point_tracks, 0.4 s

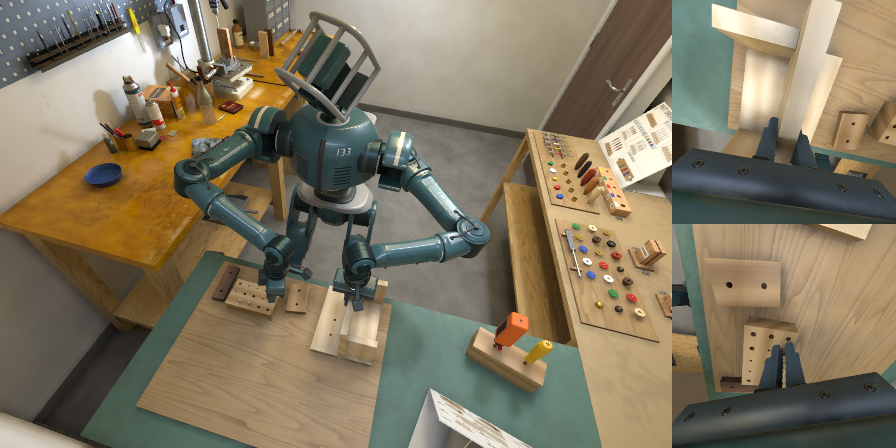R -190 215 973, -22 72 66, 19 70 -69, 6. L 45 223 934, -6 68 73, -97 -21 13, 18. Base. Camera 978, 5 -67 -74
0: (274.8, 270.6, 0.894)
1: (270.5, 292.1, 0.982)
2: (270.9, 299.6, 0.964)
10: (355.1, 277.8, 0.846)
11: (344.4, 299.9, 0.936)
12: (357.4, 303.2, 0.931)
base: (0.000, 0.000, 0.000)

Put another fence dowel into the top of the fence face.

0: (279.6, 269.4, 0.898)
1: (292.7, 291.8, 0.985)
2: (292.3, 297.4, 0.971)
10: (354.0, 278.2, 0.849)
11: (346.6, 301.0, 0.937)
12: (353.6, 302.7, 0.935)
